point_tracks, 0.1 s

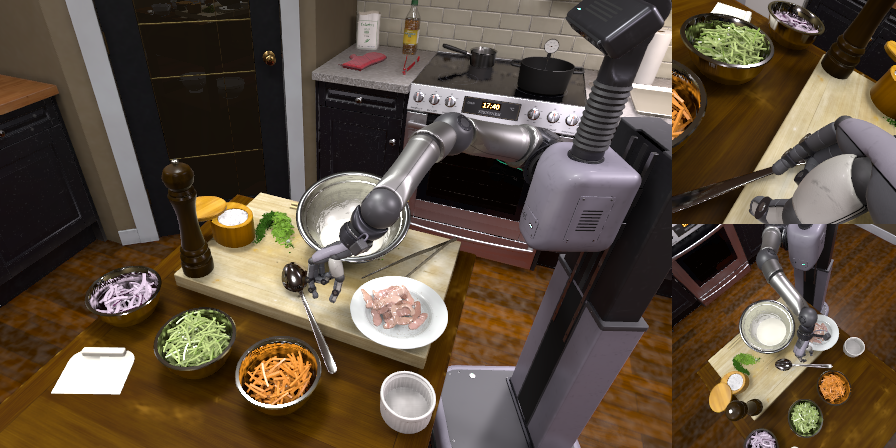R -23 134 843, -5 98 20, -90 -13 42, 13, tips 12 21 104, 13 57 105, 5 37 62, -8 34 55. Camera 1613, 1 -81 -59
0: (325.9, 232.1, 0.820)
1: (330.6, 295.7, 0.836)
2: (315.1, 292.1, 0.850)
3: (0.012, 0.021, 0.104)
4: (0.013, 0.057, 0.105)
5: (0.005, 0.037, 0.062)
6: (-0.008, 0.034, 0.055)

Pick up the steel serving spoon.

0: (332.0, 228.7, 0.843)
1: (327.5, 293.0, 0.833)
2: (316.9, 289.0, 0.858)
3: (0.012, 0.021, 0.105)
